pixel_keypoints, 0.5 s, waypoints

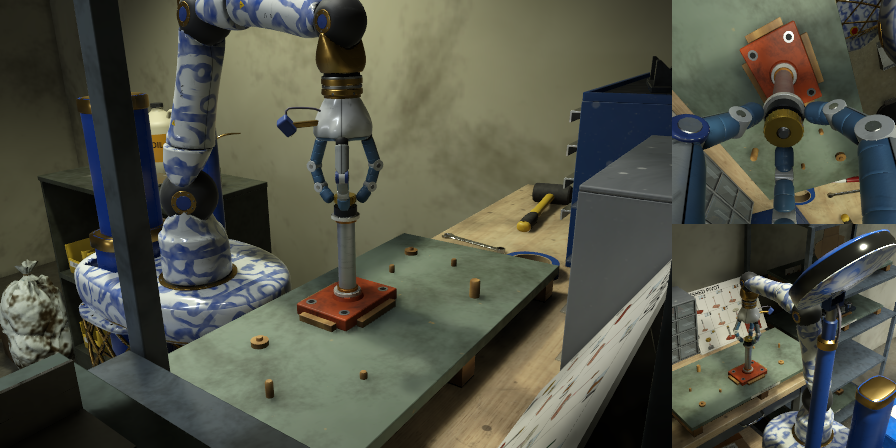R 14 -43 871, 3 95 31, 6 -31 95, 40, tips 0 -28 146, 25 14 147, -24 14 147. Base. Camera 477, -3 -95 -31

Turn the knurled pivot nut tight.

R506339500507461516508452485t500514496i482491494m519489493
